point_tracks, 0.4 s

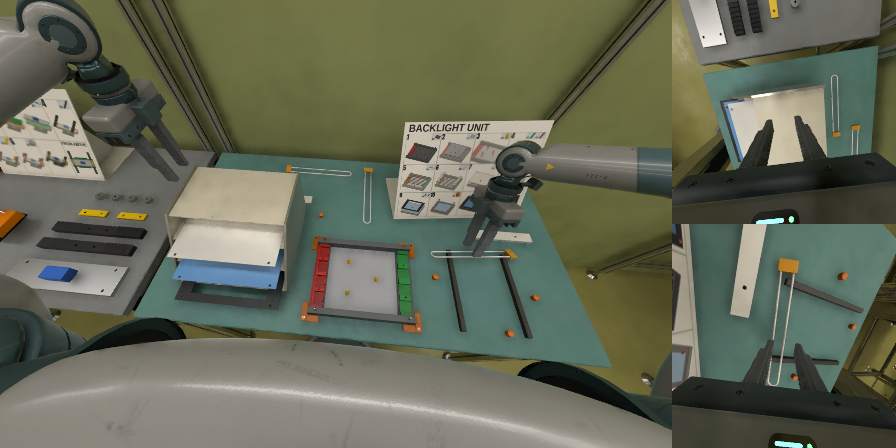R 394 67 645, -3 81 59, 4 59 -81, 38. L -374 -130 524, 0 54 84, 10 -84 53, 40. Base. Head 6 57. Camera 638, 0 -54 -84
0: (490.2, 211.1, 0.574)
1: (466.8, 239.6, 0.668)
2: (477.6, 253.1, 0.621)
10: (136.6, 119.8, 0.423)
11: (181.0, 158.5, 0.540)
12: (168.8, 176.6, 0.508)
base: (0.000, 0.000, 0.000)
head: (0.099, 0.999)

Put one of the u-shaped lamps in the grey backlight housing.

0: (483.0, 218.7, 0.604)
1: (461.7, 245.1, 0.698)
2: (471.8, 258.4, 0.651)
10: (136.6, 119.9, 0.423)
11: (181.0, 158.5, 0.540)
12: (168.8, 176.6, 0.508)
head: (0.097, 0.997)
